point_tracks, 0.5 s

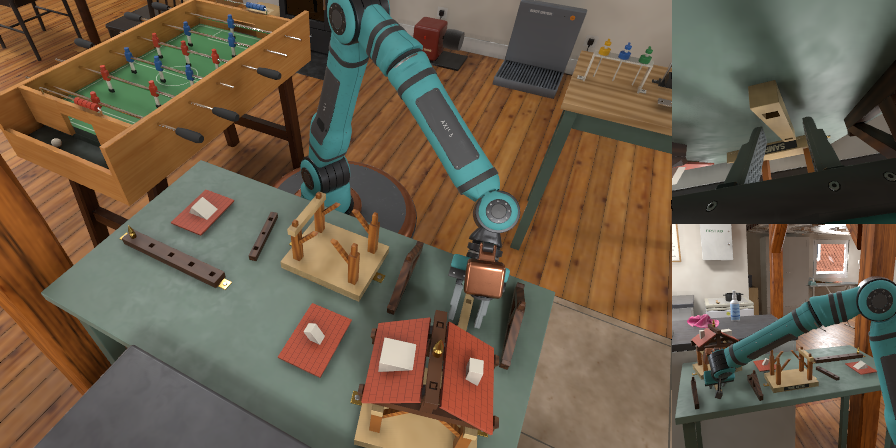R 264 192 937, -27 96 2, 93 27 -26, 42. Camera 825, 0 -70 -71
0: (480.5, 260.4, 0.935)
1: (449.1, 311.8, 0.945)
2: (479.4, 321.6, 0.928)

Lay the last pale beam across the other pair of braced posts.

0: (479.7, 262.2, 0.937)
1: (458.1, 316.7, 0.942)
2: (468.8, 320.2, 0.936)
